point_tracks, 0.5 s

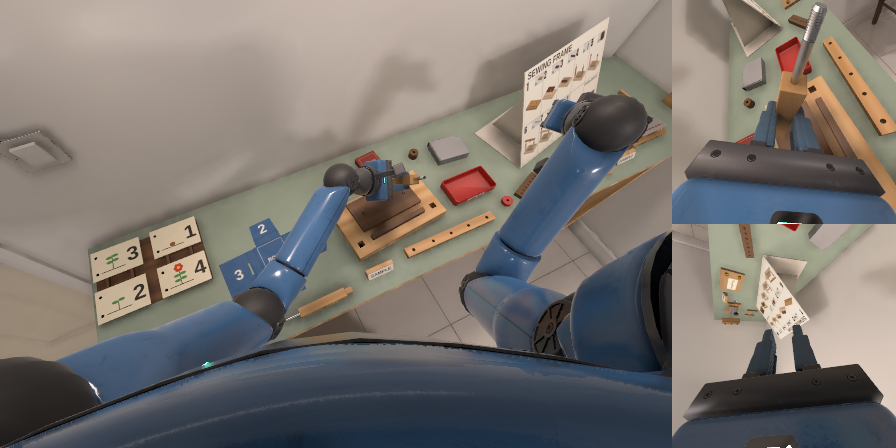R 451 -204 622, 36 -30 88, -88 -42 22, 26. L 175 -113 822, 74 -9 67, 6 100 7, 23. Base. Camera 828, 0 -46 -89
0: (582.0, 121.8, 0.516)
1: (573.9, 124.6, 0.617)
2: (549.9, 116.7, 0.627)
10: (371.4, 180.0, 0.741)
11: (401.8, 188.2, 0.823)
12: (401.1, 171.8, 0.820)
base: (0.000, 0.000, 0.000)

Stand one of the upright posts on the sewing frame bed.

0: (582.1, 121.8, 0.516)
1: (573.9, 124.7, 0.617)
2: (550.0, 116.8, 0.627)
10: (402.7, 181.7, 0.738)
11: (437.9, 182.2, 0.801)
12: (430.4, 173.0, 0.814)
